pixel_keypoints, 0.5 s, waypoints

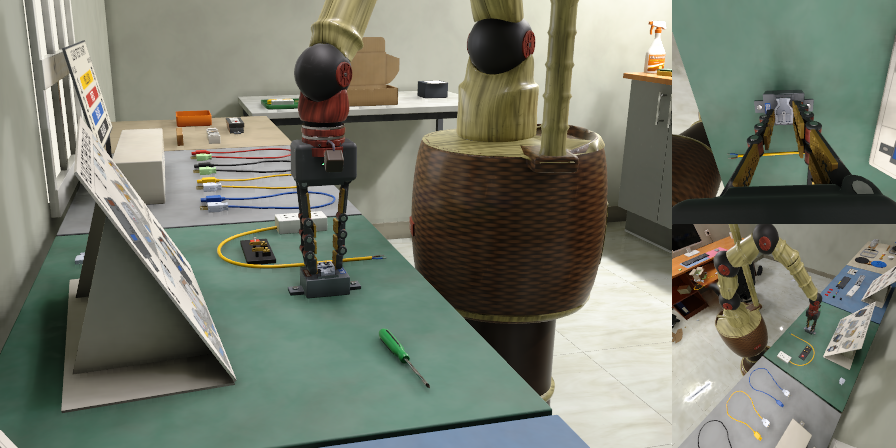R -19 49 1113, 0 96 28, -97 7 -23, 29. Base. Camera 419, -1 -96 -29

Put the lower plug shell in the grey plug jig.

R488433499505544501469549498 B500500500
